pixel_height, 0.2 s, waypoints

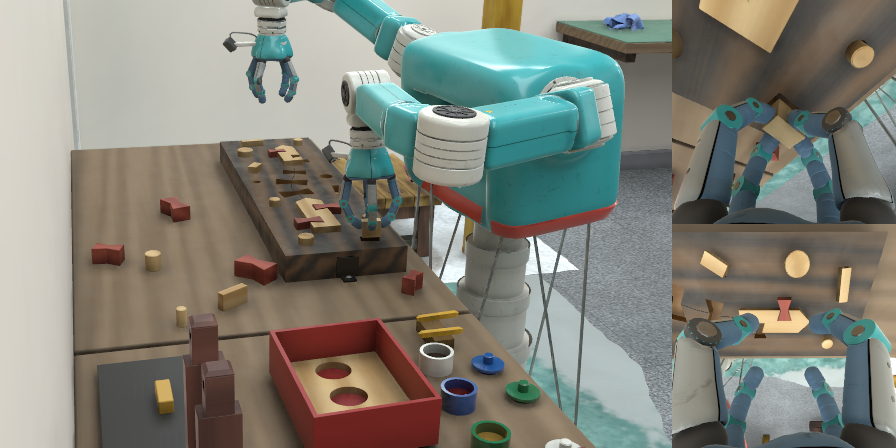R -121 416 1835, 1 100 1, 49 -1 87, 60, tips 0 -36 123, 36 0 123, 0 37 124, -37 0 124. L 73 521 1376, 7 99 -12, -5 12 99, 12, tips 0 13 121, 19 0 122, 0 -12 123, -19 0 122. Base. Camera 599, 1 36 93, 100 -3 0

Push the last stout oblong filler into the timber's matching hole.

R272093183500500500499t500500500i501500501m500500500r500500500 L370224070498500499488t500472477i459498464m500542458r541498464 B500500500
